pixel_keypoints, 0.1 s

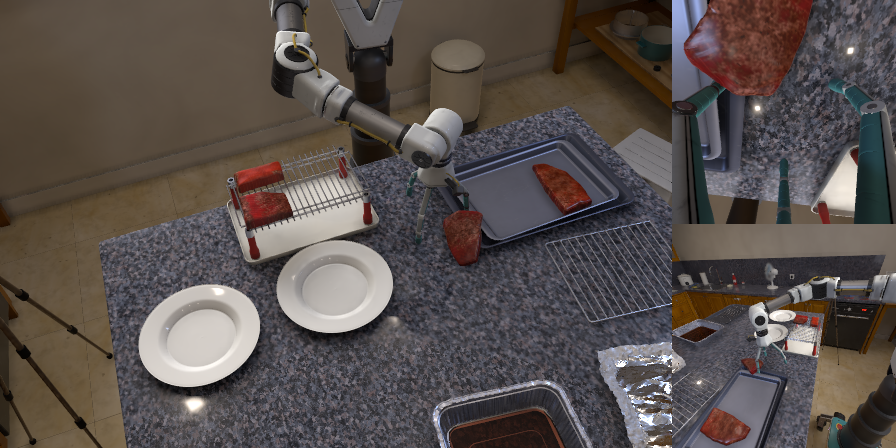R 238 -19 1698, 3 63 77, -100 4 1, 162, tips 0 -91 200, 70 36 203, -80 46 200. Base. Camera 1258, -7 -68 -73

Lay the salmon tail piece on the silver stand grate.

R595432505622480505558482503t500511503i487489503m500500500 B500500500
